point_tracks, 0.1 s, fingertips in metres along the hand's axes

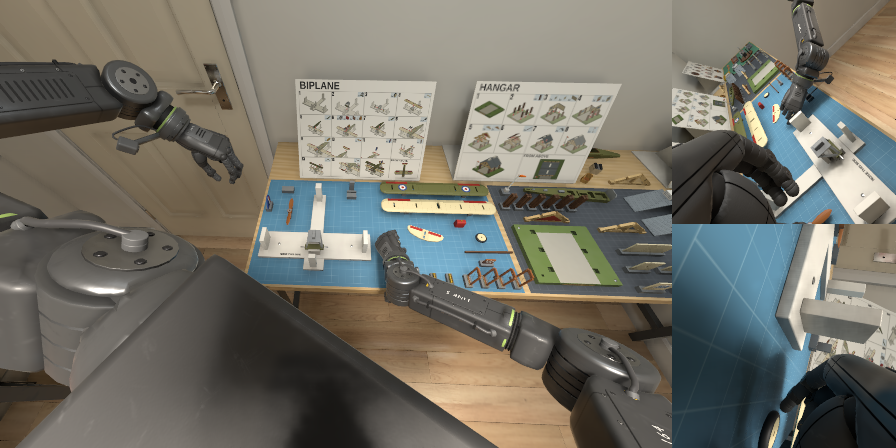R 172 57 706, 58 -14 80, -69 -61 39, 30, tips 13 10 105, 13 69 105, 5 37 62, -9 34 55, -18 33 50. L -243 -103 531, 0 56 83, -100 -4 3, 20, tips 13 -23 105, 20 -55 105, 6 -56 106, -8 -34 55, -18 -33 50. Base. Head 32 56. Camera 1430, 0 -55 -83
0: (375.7, 252.2, 0.609)
1: (400.9, 248.2, 0.696)
2: (387.4, 237.1, 0.716)
3 thumb: (0.013, 0.010, 0.105)
4 index: (0.013, 0.069, 0.105)
5 middle: (0.005, 0.037, 0.062)
6 ring: (-0.009, 0.034, 0.055)
7 little: (-0.018, 0.033, 0.050)
10: (198.3, 127.6, 0.432)
11: (214.9, 175.8, 0.532)
12: (233.0, 176.4, 0.531)
13 thumb: (0.013, -0.023, 0.105)
14 index: (0.020, -0.055, 0.105)
15 middle: (0.006, -0.056, 0.106)
16 ring: (-0.008, -0.034, 0.055)
17 little: (-0.018, -0.033, 0.050)
base: (0.000, 0.000, 0.000)
head: (0.566, 0.982)

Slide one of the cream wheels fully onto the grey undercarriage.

0: (375.6, 252.3, 0.610)
1: (400.6, 248.2, 0.697)
2: (387.5, 237.4, 0.716)
3 thumb: (0.013, 0.012, 0.105)
4 index: (0.013, 0.066, 0.105)
14 index: (0.019, -0.056, 0.105)
17 little: (-0.017, -0.033, 0.050)
